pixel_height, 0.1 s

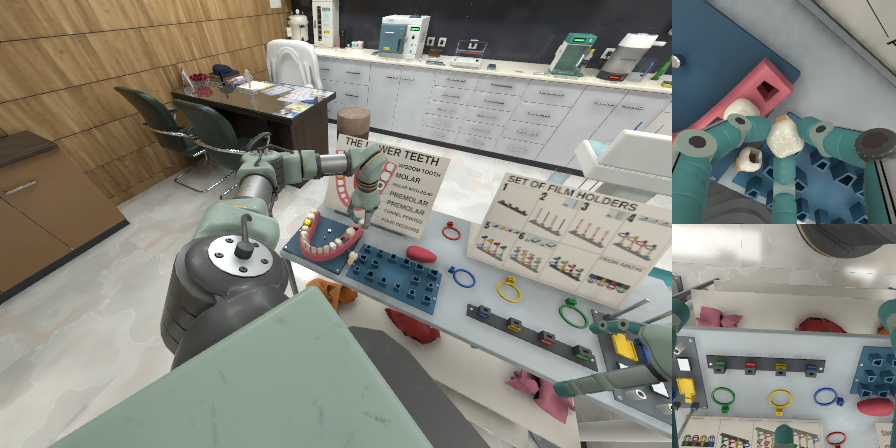R 405 391 58, 0 100 0, -58 0 82, 142, tips 0 -82 147, 71 41 147, -71 41 147. L 92 558 548, 0 100 0, 78 0 62, 23, tips 0 20 146, 17 -10 147, -16 -9 146. Base. Head 54 46. Camera 647, 0 72 69, 100 0 0

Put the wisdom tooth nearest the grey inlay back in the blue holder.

R618382256500500500500 L375228094500552500485t500493497i489506495m509505496 B500500500
